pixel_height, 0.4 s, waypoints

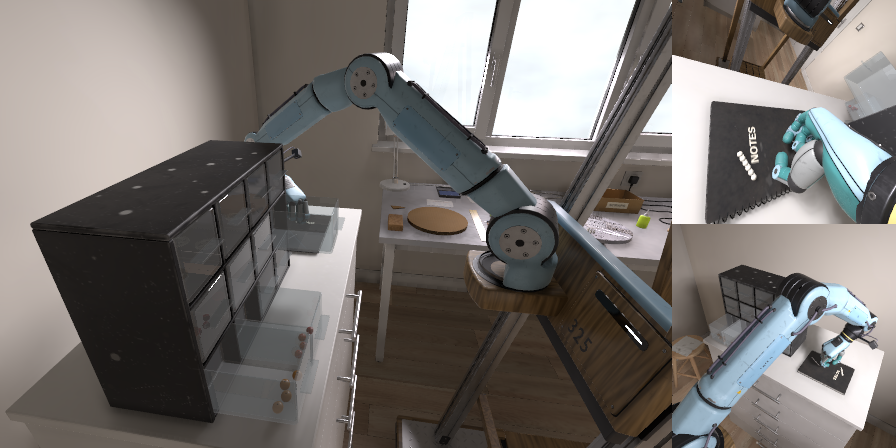R -112 432 868, 0 100 0, 72 0 -70, 7, tips 17 31 106, 18 63 108, 6 44 74, -10 40 66, -21 39 60. Camera 463, 1 45 89, 100 -1 0

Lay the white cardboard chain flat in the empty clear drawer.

R290231027500489501501t500500500i500499500m500500500r500500500l501500500
